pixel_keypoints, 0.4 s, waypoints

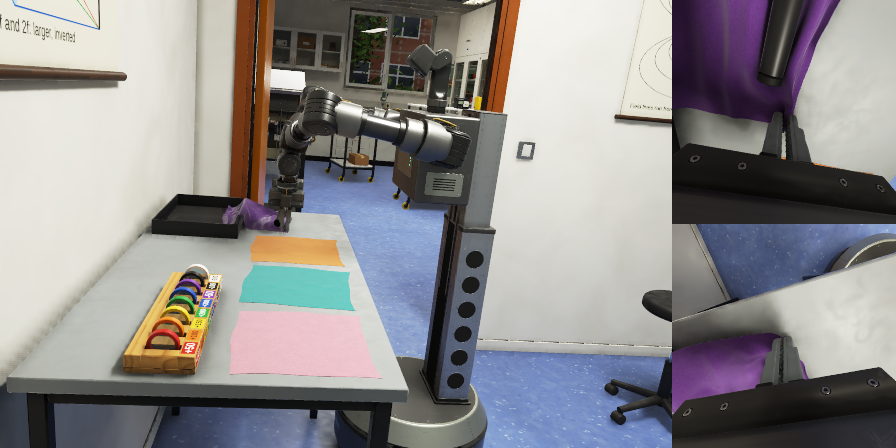R -180 -44 1944, -9 97 24, 100 8 6, 2. L -166 11 1735, -8 97 25, 100 7 6, 7. Base. Camera 464, 9 -97 -25

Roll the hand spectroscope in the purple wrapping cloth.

R460432500455480501459481501 L459449500459504500454503500 B500500500
